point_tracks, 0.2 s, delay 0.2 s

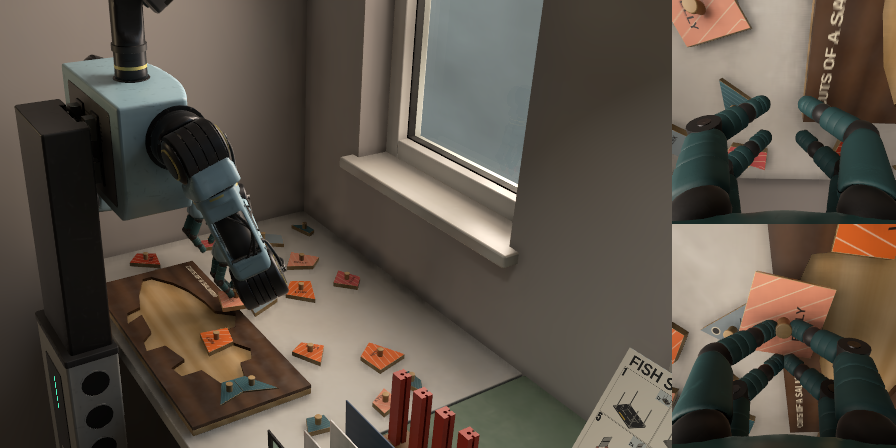R -235 145 1891, -2 90 45, -88 19 -43, 7, tips 19 -12 130, 19 12 131, -19 5 131, -19 -6 131. L -322 46 2068, -3 90 44, -84 22 -50, 23, tips 19 20 131, 19 -20 131, -19 -20 131, -19 19 131. Base. Camera 1872, 3 -90 -44
0: (230.0, 239.8, 1.838)
1: (237.4, 285.1, 1.897)
2: (226.3, 287.8, 1.885)
3: (0.019, -0.012, 0.130)
4: (0.019, 0.012, 0.131)
5: (-0.019, 0.005, 0.131)
6: (-0.019, -0.006, 0.131)
10: (204.0, 197.8, 2.015)
11: (198.1, 243.6, 2.058)
12: (214.0, 239.5, 2.079)
13: (0.019, 0.020, 0.131)
14: (0.019, -0.020, 0.131)
15: (-0.019, -0.020, 0.131)
16: (-0.019, 0.019, 0.131)
base: (0.000, 0.000, 0.000)

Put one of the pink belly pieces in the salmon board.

0: (168.9, 244.4, 1.809)
1: (176.1, 290.3, 1.867)
2: (168.0, 292.9, 1.856)
3: (0.019, -0.004, 0.127)
4: (0.019, 0.000, 0.126)
5: (-0.019, -0.008, 0.124)
6: (-0.019, 0.007, 0.125)
10: (203.9, 197.8, 2.015)
11: (198.0, 243.6, 2.058)
12: (214.0, 239.5, 2.079)
13: (0.019, 0.019, 0.131)
14: (0.019, -0.019, 0.131)
15: (-0.019, -0.019, 0.131)
